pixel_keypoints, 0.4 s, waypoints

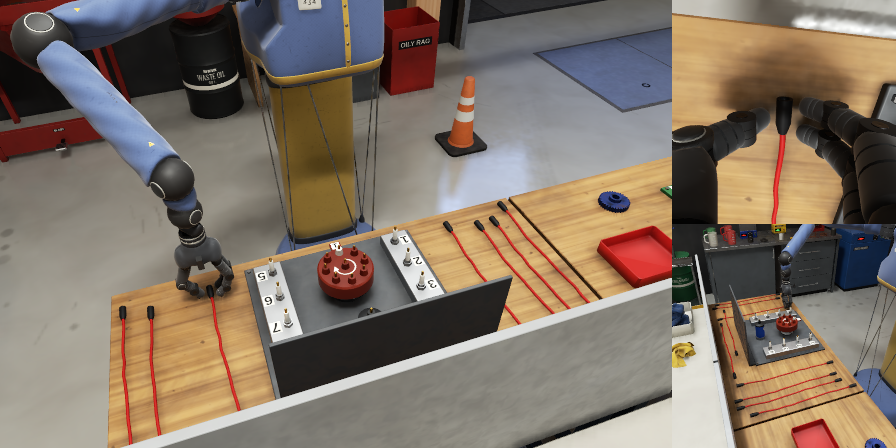R -329 168 1296, 4 74 67, 94 -25 23, 27, tips 0 -26 176, 15 24 178, -15 24 178. Base. Camera 1003, -4 -74 -67

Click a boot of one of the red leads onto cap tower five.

R363547502366599502381592501t500504500i500497500m500496500 B500500500
